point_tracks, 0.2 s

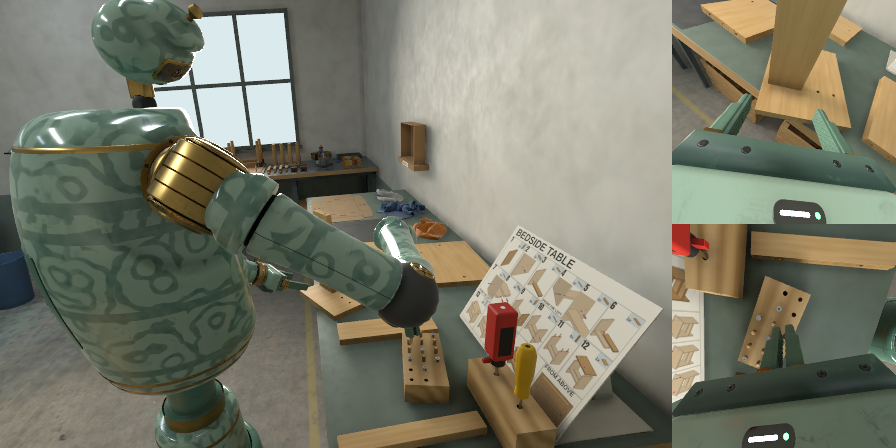R 167 232 821, 19 98 2, -89 18 -41, 6. L -124 178 1172, 75 25 62, 57 23 -79, 86. Base. Camera 1443, -7 -94 -32
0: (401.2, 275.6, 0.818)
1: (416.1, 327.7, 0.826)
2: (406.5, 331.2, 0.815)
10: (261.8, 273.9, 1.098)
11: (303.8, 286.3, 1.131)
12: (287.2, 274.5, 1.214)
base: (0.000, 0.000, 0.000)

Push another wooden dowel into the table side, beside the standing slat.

0: (391.4, 271.5, 0.838)
1: (406.7, 320.2, 0.855)
2: (401.1, 323.9, 0.843)
10: (261.8, 274.0, 1.099)
11: (303.8, 286.4, 1.131)
12: (287.1, 274.5, 1.214)
